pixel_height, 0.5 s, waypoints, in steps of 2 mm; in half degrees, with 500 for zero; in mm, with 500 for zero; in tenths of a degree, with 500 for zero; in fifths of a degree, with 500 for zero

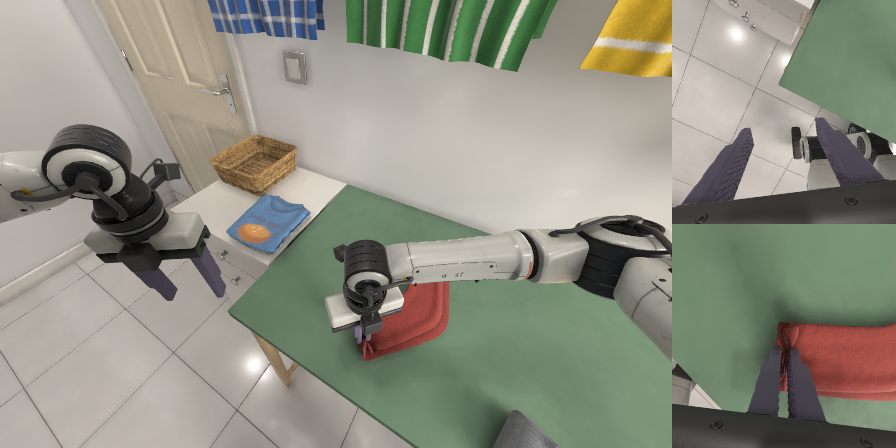R 56 546 208, 5 100 1, 96 -5 28, 9. L -253 393 228, 0 100 1, 100 -1 7, 76. Base. Head 0 45. Camera 1341, 0 71 71, 100 0 0

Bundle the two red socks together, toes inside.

R364333397500501501491 L193289475 B500500500 E499499
